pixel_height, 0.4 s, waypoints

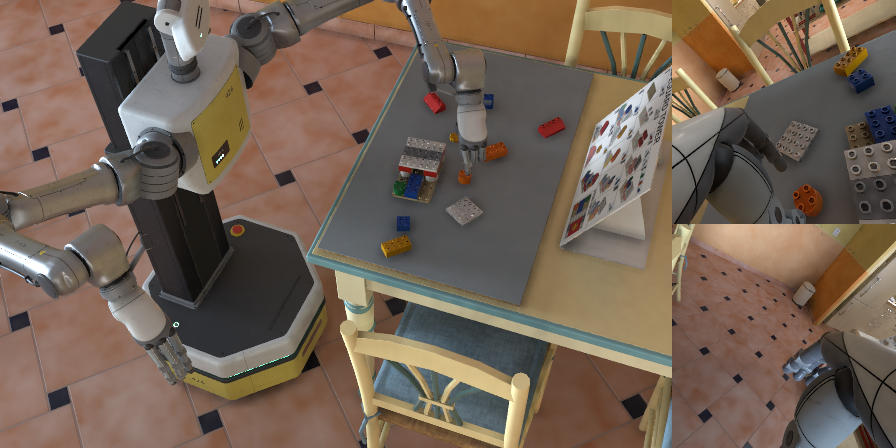R -407 1323 793, 0 100 0, 64 0 -77, 104, tips 9 -10 133, 25 112 135, 7 113 135, -11 113 131. L 204 1531 1410, 0 100 0, -10 0 100, 27, tips 14 -20 134, 16 -81 135, 7 -47 80, -11 -43 71. Base. Camera 1608, -6 78 63, 100 7 0

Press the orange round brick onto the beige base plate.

R165347284 L463173032500499499501t500500500i500500500m500500500r500500499 B500500500
